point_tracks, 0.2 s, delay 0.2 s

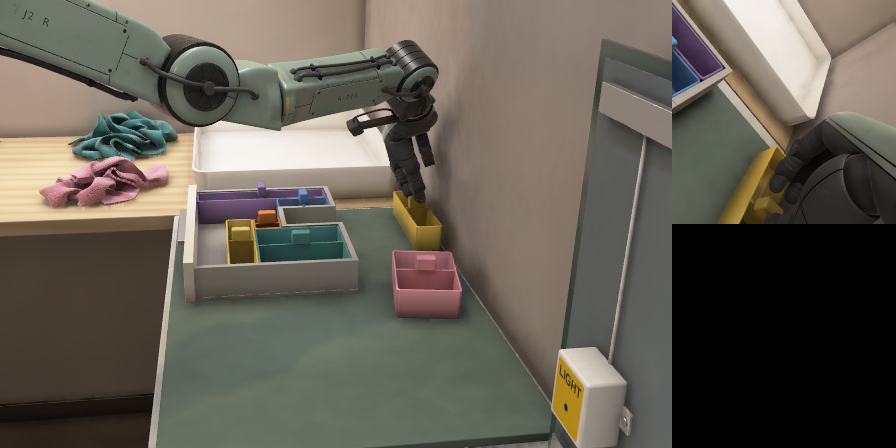R 136 -59 1355, 29 87 39, -14 -36 92, 20, tips 19 37 149, 31 77 150, 8 77 150, -13 49 79. Base. Camera 528, 1 -93 -37
0: (396.1, 123.5, 1.309)
1: (417.4, 192.4, 1.337)
2: (411.9, 184.8, 1.374)
3: (0.019, 0.037, 0.149)
4: (0.031, 0.077, 0.150)
5: (0.008, 0.077, 0.150)
6: (-0.013, 0.049, 0.079)
base: (0.000, 0.000, 0.000)

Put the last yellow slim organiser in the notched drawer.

0: (395.8, 131.6, 1.313)
1: (416.7, 199.5, 1.344)
2: (411.9, 192.7, 1.376)
3: (0.020, 0.037, 0.149)
4: (0.031, 0.071, 0.150)
5: (0.008, 0.071, 0.150)
6: (-0.013, 0.049, 0.080)
